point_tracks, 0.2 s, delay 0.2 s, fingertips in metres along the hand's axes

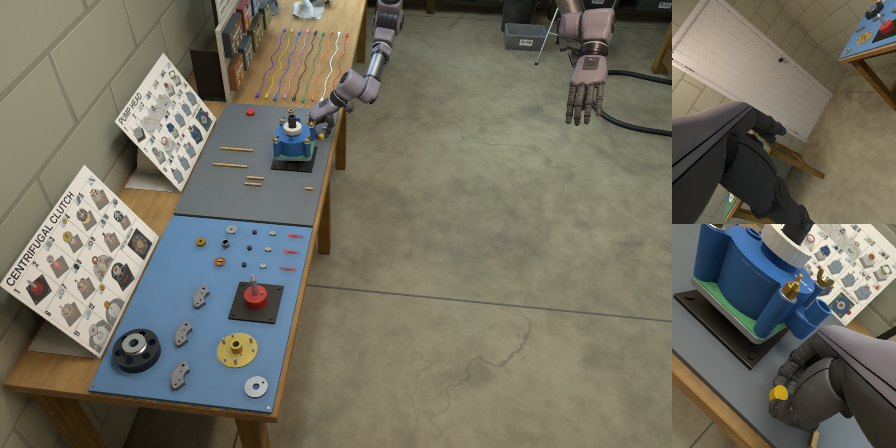R -52 -316 2011, -1 71 70, -100 4 -4, 11, tips 15 32 124, 21 59 126, 5 57 125, -12 41 57, -27 38 53. L 611 -281 1432, 11 89 44, 52 -43 74, 96, tips 15 12 123, 26 -105 124, 5 -106 125, -16 -106 122, -40 -102 103. Base. Camera 1213, 0 -71 -70
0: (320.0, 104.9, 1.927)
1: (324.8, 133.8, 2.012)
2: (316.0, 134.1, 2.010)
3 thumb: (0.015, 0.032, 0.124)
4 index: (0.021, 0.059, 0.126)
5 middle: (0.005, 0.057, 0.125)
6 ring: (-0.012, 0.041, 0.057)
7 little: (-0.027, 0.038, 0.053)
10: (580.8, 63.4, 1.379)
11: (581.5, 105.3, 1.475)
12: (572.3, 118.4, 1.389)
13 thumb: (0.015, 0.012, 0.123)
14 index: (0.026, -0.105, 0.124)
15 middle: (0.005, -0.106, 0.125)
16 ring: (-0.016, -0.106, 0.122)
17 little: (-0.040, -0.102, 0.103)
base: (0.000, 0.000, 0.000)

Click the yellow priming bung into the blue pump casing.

0: (319.6, 85.9, 1.875)
1: (323.0, 116.4, 1.960)
2: (317.2, 116.6, 1.959)
3 thumb: (0.017, 0.048, 0.119)
4 index: (0.021, 0.049, 0.123)
5 middle: (0.005, 0.051, 0.122)
6 ring: (-0.012, 0.042, 0.056)
7 little: (-0.027, 0.040, 0.051)
10: (580.8, 63.5, 1.380)
11: (581.5, 105.3, 1.475)
12: (572.3, 118.5, 1.389)
